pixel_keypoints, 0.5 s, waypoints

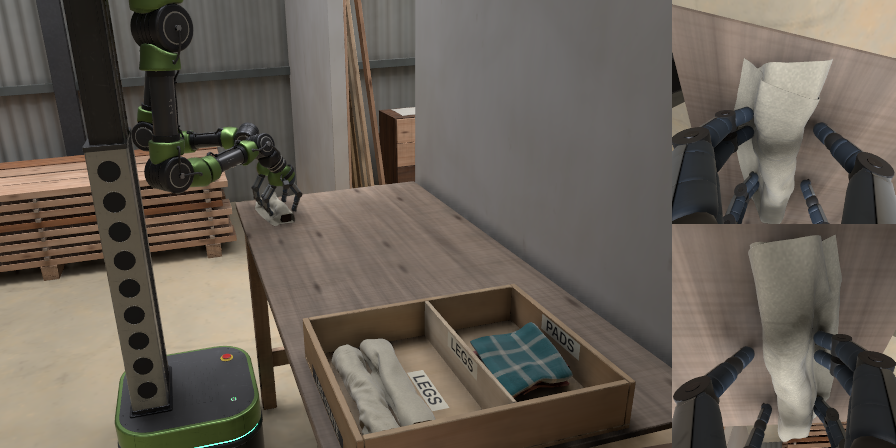R -179 -51 2056, -2 90 43, -93 13 -33, 65, tips 0 -42 146, 12 40 147, -12 41 147. L -222 -86 2154, 5 97 24, 93 -13 33, 66, tips 0 42 146, 12 -41 147, -12 -41 147. Base. Camera 685, -4 -94 -35

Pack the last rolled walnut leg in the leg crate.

R445425500456473499435478501t500508500i500492500m500492500 L433411500445460499426464501t500492500i500508500m500508500
